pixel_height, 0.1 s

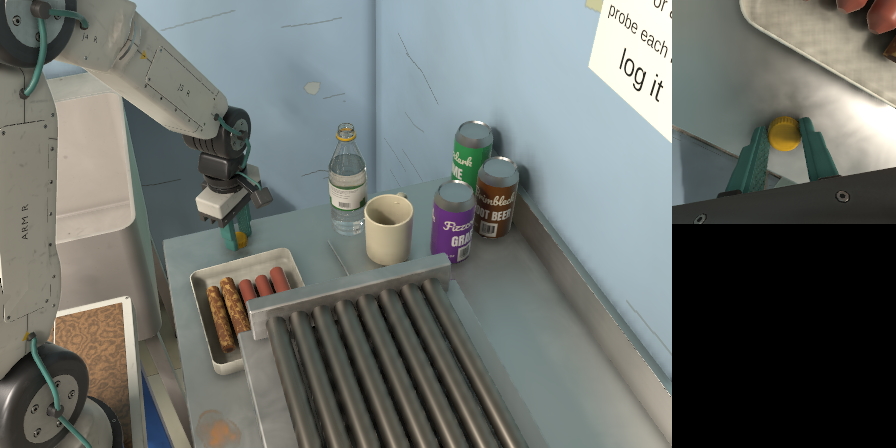R -202 829 865, 1 100 0, -49 0 -87, 30. Camera 846, -3 68 73, 100 4 0

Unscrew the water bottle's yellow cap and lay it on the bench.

R238236015500500500516
